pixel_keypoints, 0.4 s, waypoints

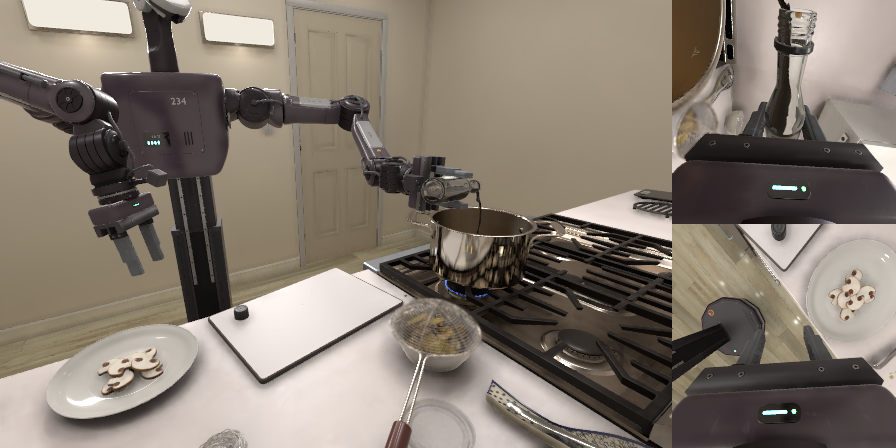R -355 70 633, 22 93 29, -6 31 -95, 55. L 232 -62 621, 45 24 -86, 6 -97 -24, 45. Camera 384, -2 -95 -32

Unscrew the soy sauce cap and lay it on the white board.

R286463499 L581435500626425502621470497
